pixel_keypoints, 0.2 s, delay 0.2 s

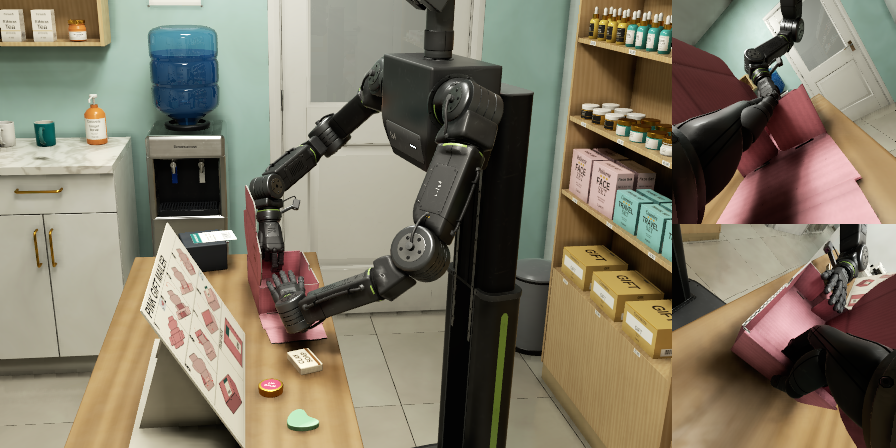R -155 109 1952, -7 87 48, 22 49 -84, 9, tips 12 26 104, 19 47 103, 5 48 102, -8 35 42, -18 36 43. L -97 194 1772, -1 54 84, 26 82 -52, 23, tips 41 -89 62, 23 -121 81, 4 -129 86, -15 -122 82, -33 -102 72. Base. Camera 768, 1 -95 -32

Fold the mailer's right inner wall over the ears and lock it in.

R439502500437560499439567502t502514496i500501500m500501500r499501505l501500500 L453587500459637499454609501t506505504m500500500l499505505 B500500500
